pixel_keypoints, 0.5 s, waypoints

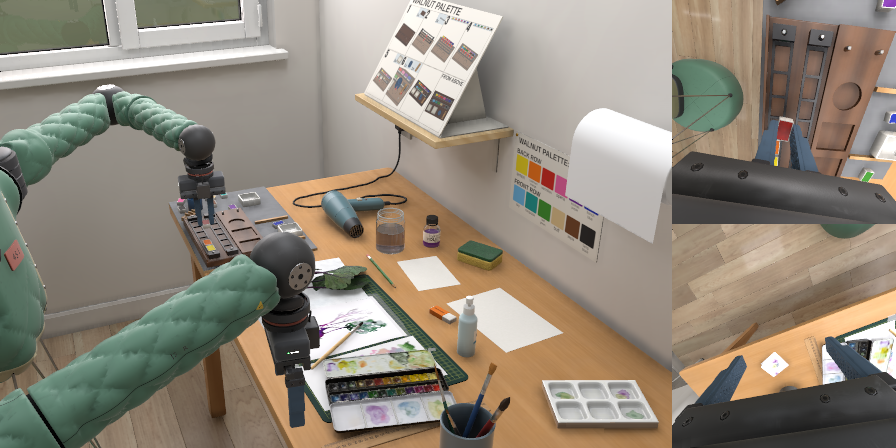R -68 242 1052, 2 90 43, -24 -41 88, 110. L -334 -11 1863, 2 90 43, 96 -14 23, 18. Base. Camera 857, -2 -90 -43

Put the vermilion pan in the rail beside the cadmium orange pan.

R449641500461789500445707500 L363443494372507494364509495 B500500500
